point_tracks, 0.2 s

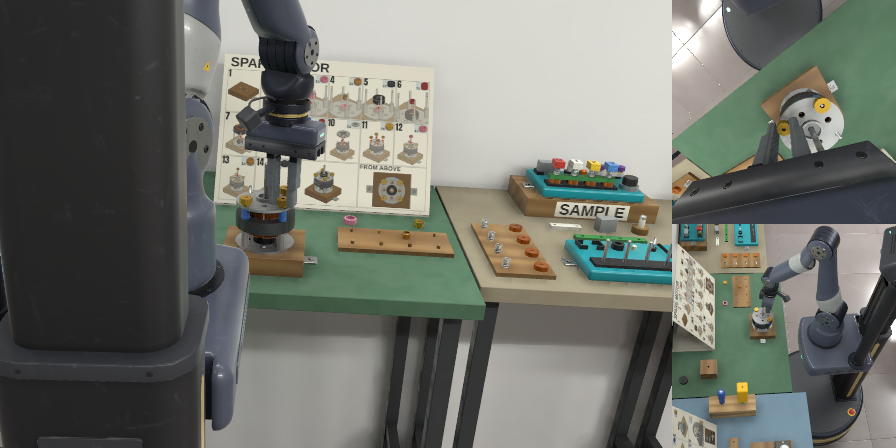R -81 -41 1046, -7 92 39, -95 -18 25, 18. Base. Camera 491, 7 -92 -38
0: (285.2, 119.4, 0.999)
1: (293.5, 198.1, 1.041)
2: (270.6, 194.0, 1.051)
base: (0.000, 0.000, 0.000)

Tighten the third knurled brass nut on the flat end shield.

0: (285.2, 118.8, 0.999)
1: (298.1, 198.4, 1.039)
2: (266.1, 192.6, 1.052)
